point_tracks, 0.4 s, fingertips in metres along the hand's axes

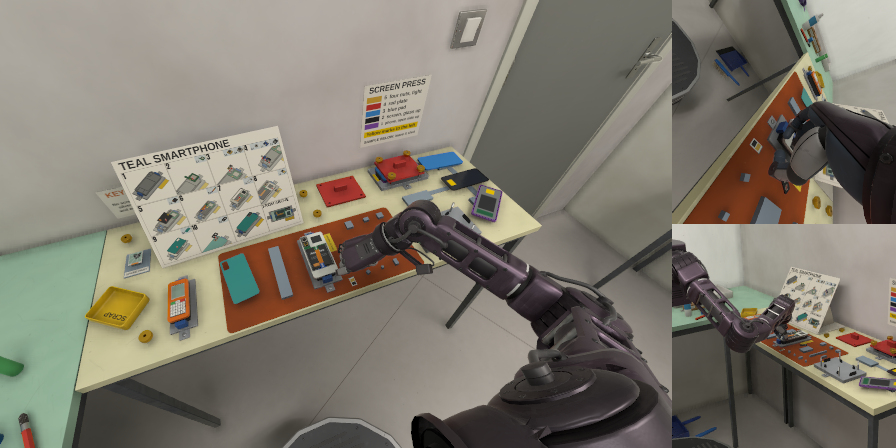R 39 100 624, -12 40 91, -94 26 -23, 10, tips 14 23 90, 15 55 92, 5 36 62, -8 34 56, -17 33 50. Base. Head -20 49. Camera 581, 0 -66 -75
0: (364.0, 251.9, 0.515)
1: (358.8, 266.3, 0.628)
2: (346.4, 270.3, 0.621)
3 thumb: (0.014, 0.023, 0.090)
4 index: (0.015, 0.055, 0.092)
5 middle: (0.005, 0.036, 0.062)
6 ring: (-0.008, 0.034, 0.056)
7 little: (-0.017, 0.033, 0.050)
base: (0.000, 0.000, 0.000)
head: (-0.352, 0.849)

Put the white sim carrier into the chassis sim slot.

0: (360.9, 250.3, 0.526)
1: (358.2, 268.4, 0.636)
2: (345.9, 272.4, 0.629)
7 little: (-0.018, 0.034, 0.050)
